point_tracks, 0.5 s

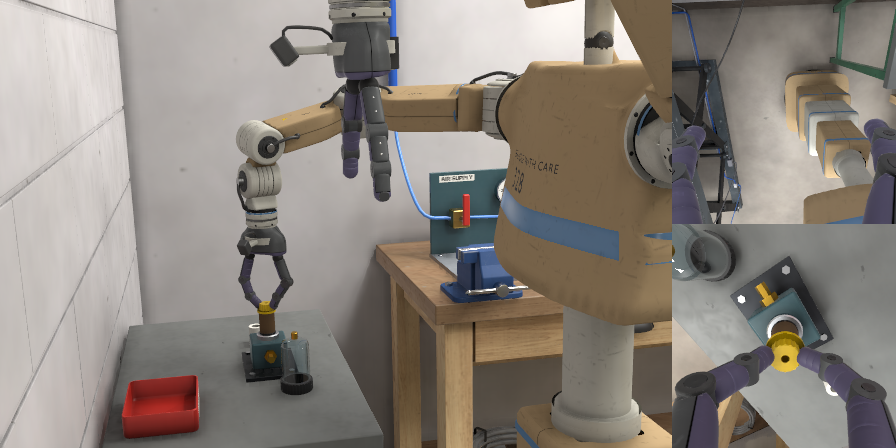R -133 147 1553, 3 98 21, -91 -5 40, 17, tips 0 -16 145, 0 18 146. L 29 -49 810, 4 98 21, -18 -20 96, 126, tips 0 75 146, 0 -74 147. Base. Camera 1457, -4 -98 -21
0: (261.9, 239.0, 1.528)
1: (273.7, 301.1, 1.545)
2: (256.7, 299.3, 1.560)
3: (0.000, -0.016, 0.145)
4: (0.000, 0.018, 0.146)
10: (360.0, 50.8, 0.785)
11: (349.5, 164.5, 0.880)
12: (380.9, 185.0, 0.739)
13: (0.000, 0.075, 0.146)
14: (0.000, -0.074, 0.147)
base: (0.000, 0.000, 0.000)

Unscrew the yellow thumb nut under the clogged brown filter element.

0: (261.2, 238.4, 1.527)
1: (269.7, 298.4, 1.559)
2: (259.9, 300.8, 1.546)
3: (0.000, 0.015, 0.127)
4: (0.000, -0.029, 0.114)
10: (359.9, 51.2, 0.785)
11: (349.3, 164.7, 0.880)
12: (380.7, 185.6, 0.739)
